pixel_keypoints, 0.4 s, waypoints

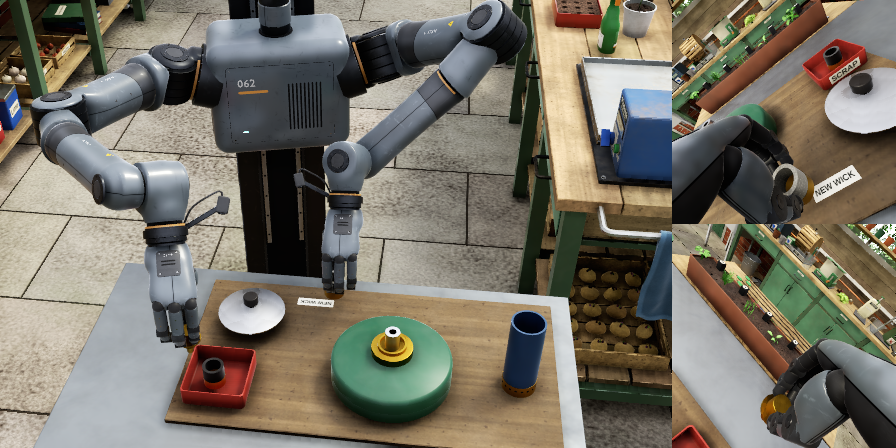R -224 159 1297, 1 80 60, 14 59 -79, 18, tips 17 28 124, 25 62 125, 6 62 125, -13 55 121. L -3 101 1611, 0 78 63, 5 -63 78, 31, tips 16 -22 123, 26 -69 124, 6 -69 125, -14 -62 121. Base. Camera 1143, -1 -79 -61

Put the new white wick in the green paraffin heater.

R344564501352647496353662505t503518495i499487496m500496498r500500500 L520508442520575442519597448t501489498i500506499m500505499r500500500 B500500500
